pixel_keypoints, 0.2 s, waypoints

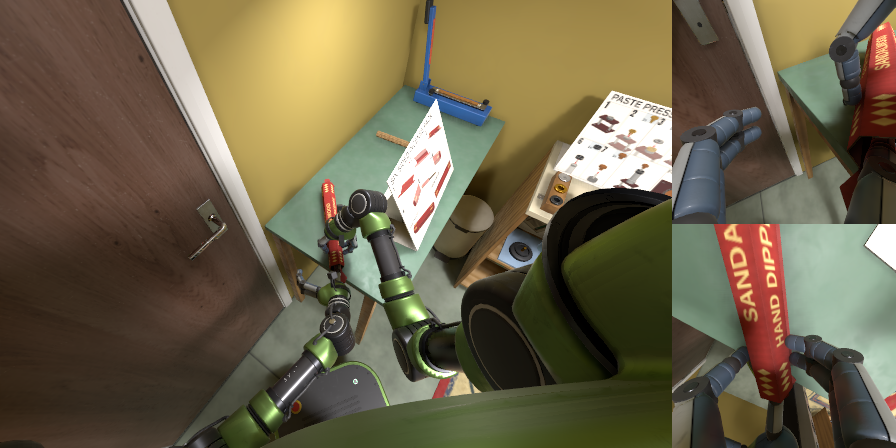R 14 78 894, 2 54 84, 100 -9 3, 39, tips 0 -45 146, 12 10 143, -12 12 146. L -77 146 863, -62 -44 66, 79 -29 55, 115, tips 0 100 130, 12 -33 147, -12 -33 147. Base. Head -20 57. Camera 1660, 0 -54 -84

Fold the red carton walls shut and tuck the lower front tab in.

R503505502496536502510534501t500518498i500516505m500499500 L496606518489561520452586502t500506495i500500500m500500500 B500500501 E500500
